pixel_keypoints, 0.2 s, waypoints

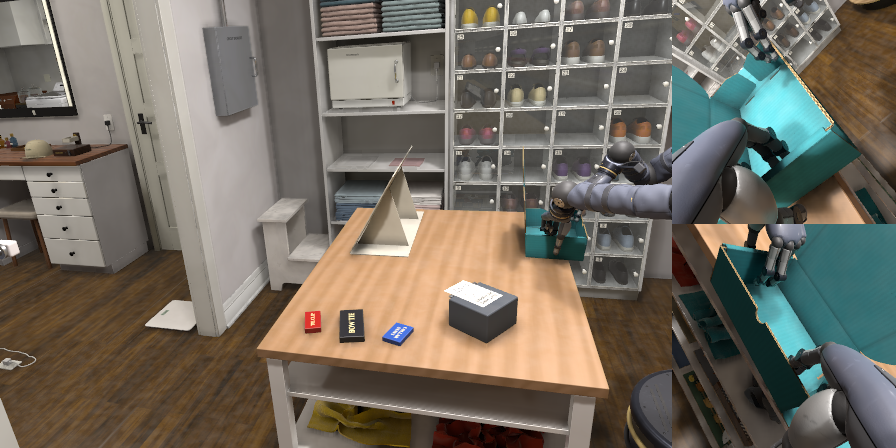R 833 -28 1646, 8 93 36, -97 15 -18, 96, tips 15 -12 123, 23 101 125, 6 106 125, -10 40 66, -21 39 60. L 656 66 1495, -3 92 39, -34 36 -87, 42, tips 15 -18 124, 24 -75 125, 7 -75 125, -10 -41 60, -22 -40 55. Base. Camera 1523, -7 -93 -36

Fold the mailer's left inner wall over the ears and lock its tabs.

R755434500767483500736490500t501499500i500497501m500501500r500500500l500500500 L725479502717542499717528504t500502500i500498500m500497500r500500508l500500502 B500500500
